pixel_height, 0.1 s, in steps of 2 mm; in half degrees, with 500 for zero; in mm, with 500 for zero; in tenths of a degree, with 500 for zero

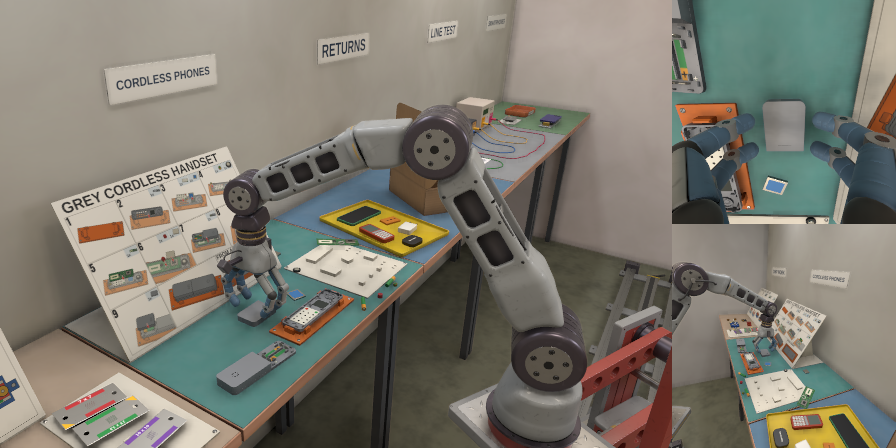R -156 638 997, 2 100 -3, -83 3 55, 60, tips 18 -38 140, 18 38 139, -18 38 139, -18 -38 139. Base. Camera 1467, 1 41 91, 100 -2 0

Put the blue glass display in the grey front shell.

R255302416500502500499t500501497i500499497m500499498r500501498 B500500500
